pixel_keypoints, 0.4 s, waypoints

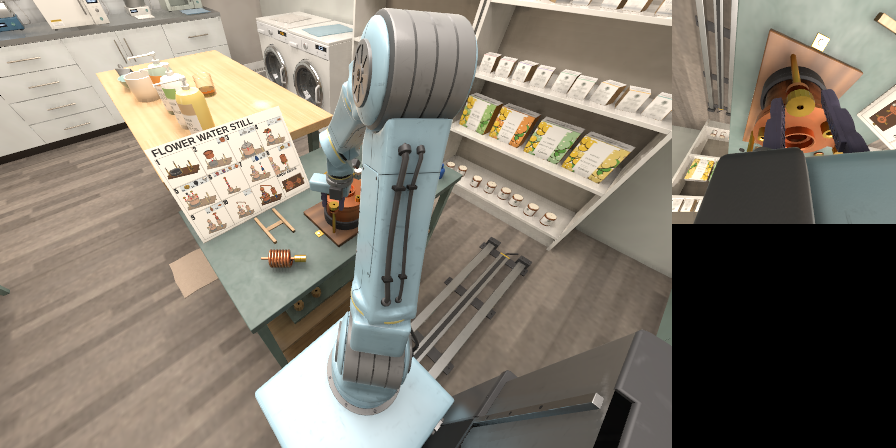R 10 -53 716, 0 66 75, -96 -20 18, 37. Base. Camera 643, 0 -66 -75

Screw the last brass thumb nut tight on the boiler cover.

R503418504505470509499469496
